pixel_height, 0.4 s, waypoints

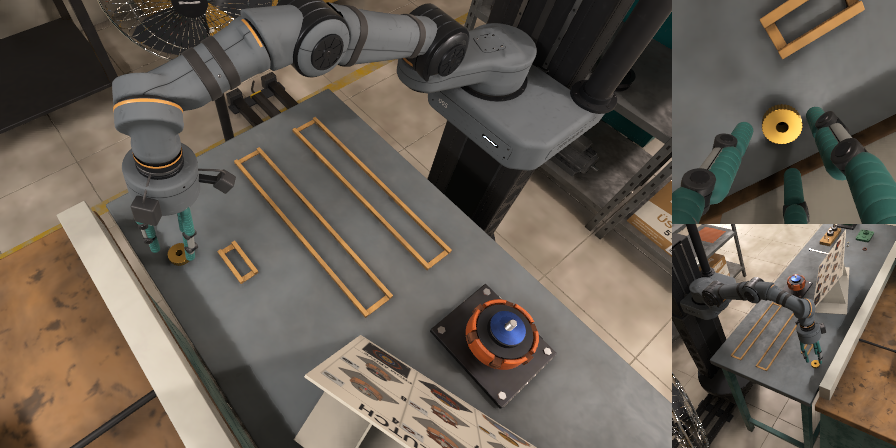R -257 695 384, -14 99 -8, 77 5 -64, 55. Base. Camera 752, 3 85 52, 100 -3 0

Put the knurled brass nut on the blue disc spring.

R178251019500500499500 B500500500
